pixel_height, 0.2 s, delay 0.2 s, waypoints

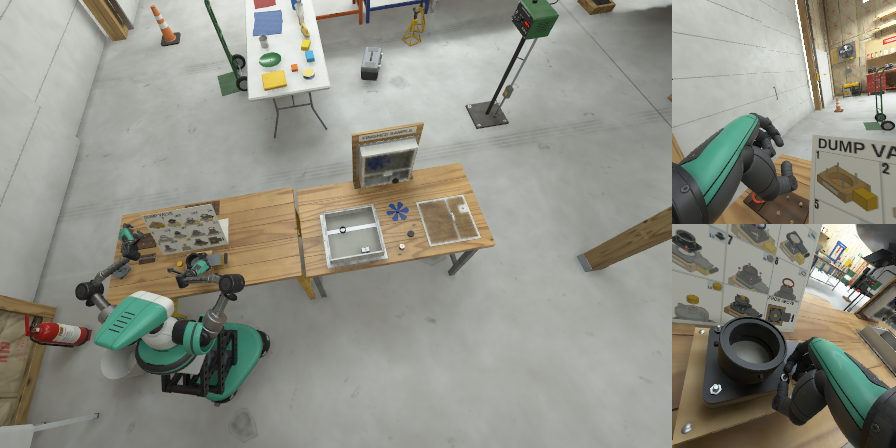R -908 1693 575, -12 98 16, 44 -9 89, 6, tips 18 32 104, 18 62 107, 6 43 74, -10 40 66, -21 39 60. L -1244 1485 747, -11 72 68, 71 54 -45, 13, tips 17 -27 106, 17 -67 108, 7 -44 74, -10 -40 66, -21 -39 60. Base. Camera 1757, -6 89 45, 100 7 0

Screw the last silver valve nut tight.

R204267058500477500502t500498503i500500500m500500500r500499499l500500500 L135228271499501500501t500500501i499500500m500500500r500500500l500500500 B500500500
